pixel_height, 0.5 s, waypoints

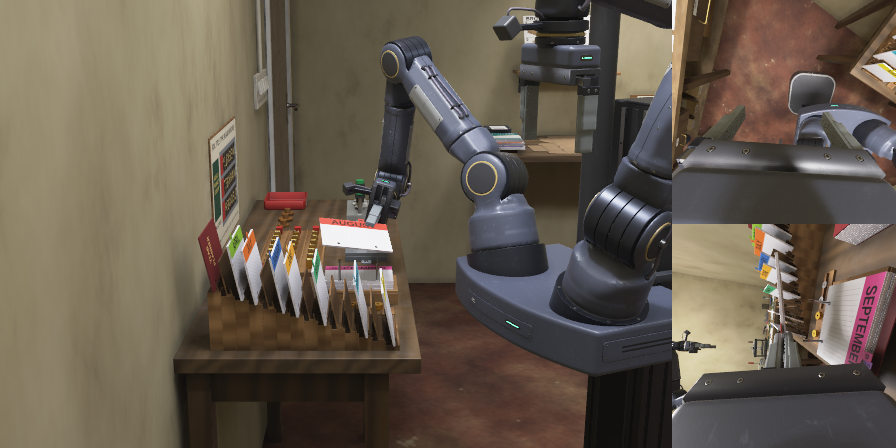R 69 466 1774, -26 23 -94, -18 94 28, 3. L 290 175 1116, 0 100 0, -37 0 93, 110. Base. Camera 619, 0 25 97, 100 1 0

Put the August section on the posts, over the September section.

R375234123489517482497 L554136444 B500500500
